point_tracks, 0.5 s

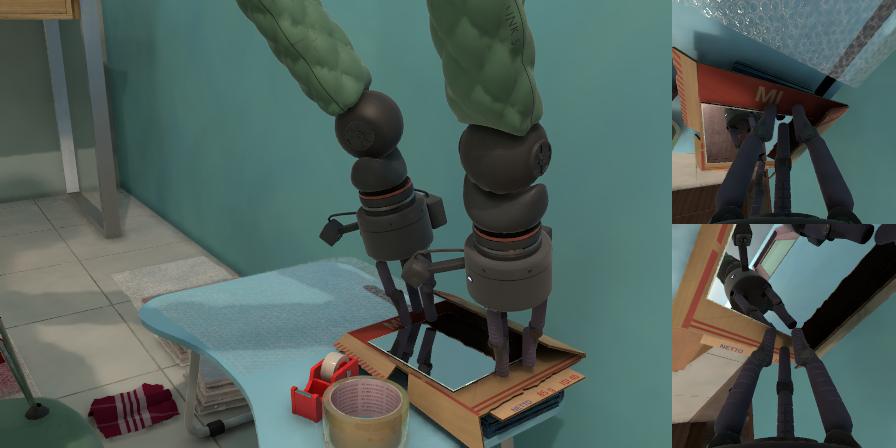R 189 142 697, 16 85 50, -30 -44 85, 23. L 101 108 809, 26 89 36, 5 -39 92, 23. Camera 649, 0 -95 -30
0: (507.0, 263.2, 0.637)
1: (521.0, 366.6, 0.679)
2: (500.2, 342.4, 0.715)
10: (393.7, 223.3, 0.765)
11: (414.8, 300.5, 0.829)
12: (417.0, 318.0, 0.789)

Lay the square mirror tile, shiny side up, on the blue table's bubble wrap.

0: (498.3, 252.2, 0.641)
1: (512.1, 355.6, 0.684)
2: (492.0, 331.9, 0.720)
10: (389.6, 214.3, 0.767)
11: (411.5, 292.1, 0.830)
12: (413.7, 308.9, 0.790)
